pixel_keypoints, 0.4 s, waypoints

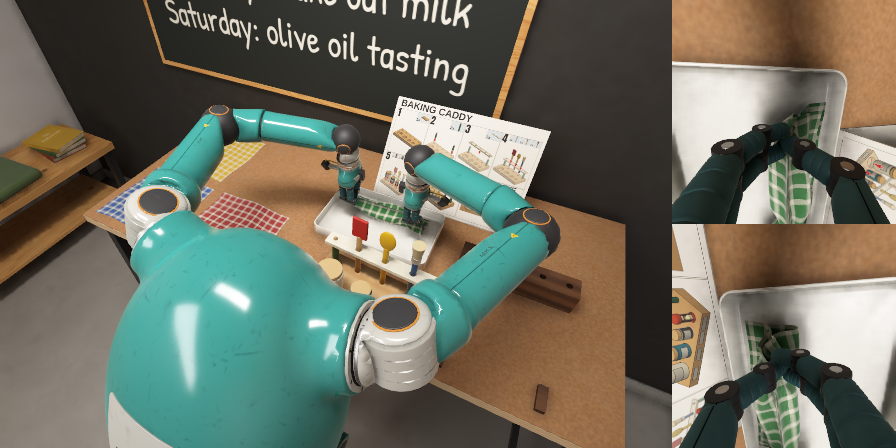R 216 -18 1088, 11 53 84, -45 78 -44, 0, tips 0 -5 146, 12 -4 144, -12 6 148. L 51 -79 1151, 12 54 84, 46 -78 43, 0, tips 0 5 145, 12 -3 147, -12 -5 147. Base. Camera 828, 0 -70 -71

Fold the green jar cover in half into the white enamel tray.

R577457502576492501573500500t500530480i500485491m500473484 L512425502517460503513470499t500472482i500523486m500523487 B500500500
